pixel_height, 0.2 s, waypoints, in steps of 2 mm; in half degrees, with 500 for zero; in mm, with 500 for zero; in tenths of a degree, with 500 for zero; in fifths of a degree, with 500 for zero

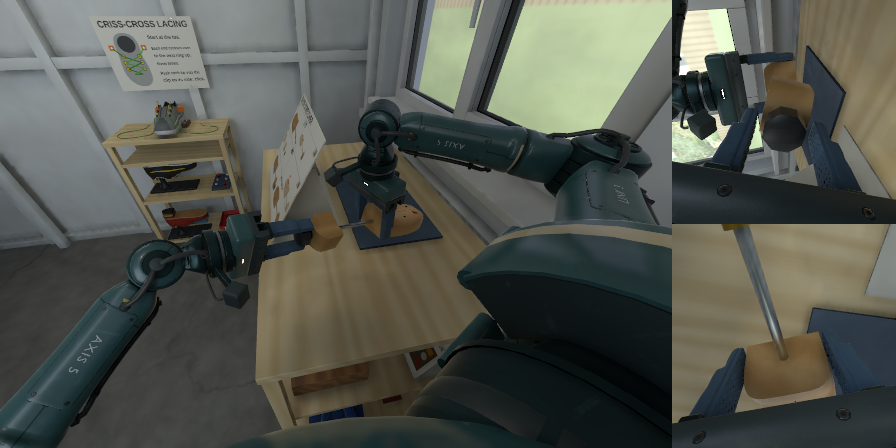R 78 345 429, 4 100 3, -54 -1 84, 69. L -62 302 339, 82 22 52, -34 93 15, 48. Base. Head -39 39. Camera 1229, 0 63 78, 100 0 0

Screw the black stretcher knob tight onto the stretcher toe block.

R372221443500500500490 L289236467499499500502 B500500500
